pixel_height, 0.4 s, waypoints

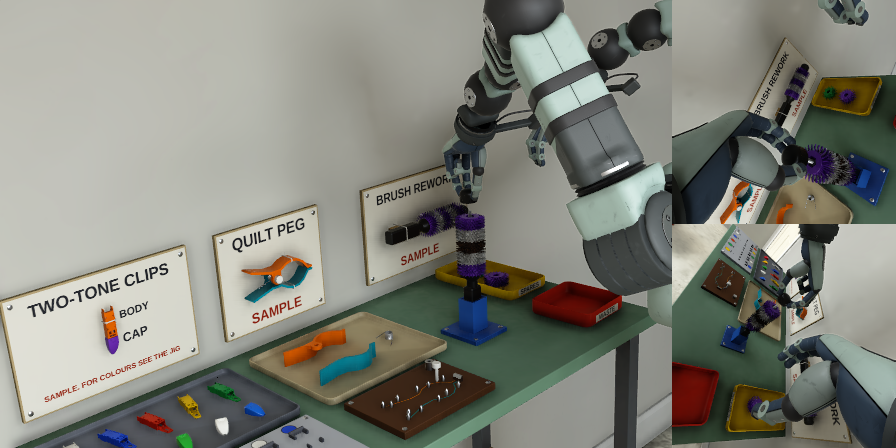R 362 366 1501, -1 100 0, -98 0 -20, 58, tips 12 4 105, 20 74 106, 5 74 106, -9 34 56. L 191 388 1400, 0 100 0, 32 0 -95, 22, tips 13 -22 104, 20 -56 105, 5 -57 105, -8 -35 47. Base. Camera 641, -2 29 96, 100 8 0

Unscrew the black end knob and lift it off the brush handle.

R557156275500500500501t500499500m500500500r500500500 L455185273500512500486t501491498i499505499m500505498r500500500 B500500500
